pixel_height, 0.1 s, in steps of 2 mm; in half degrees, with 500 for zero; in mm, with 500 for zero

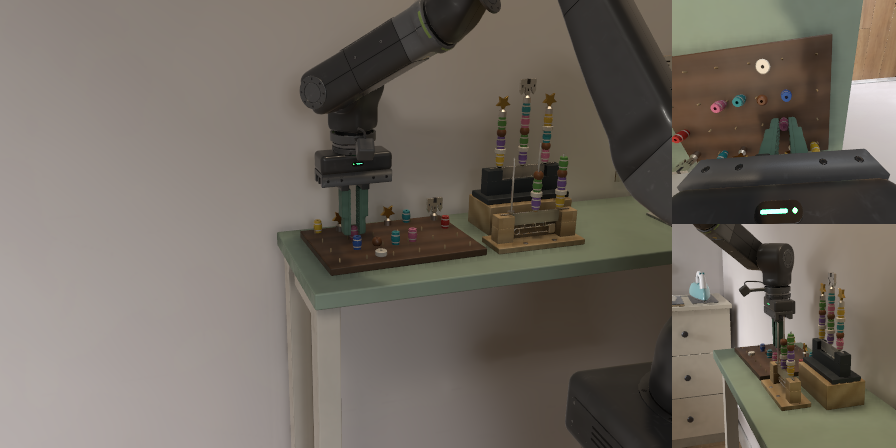R 23 387 1114, 0 100 1, -96 0 -27, 13. Camera 1262, 0 33 95, 100 1 0

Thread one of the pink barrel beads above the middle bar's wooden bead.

R356221440500500500496
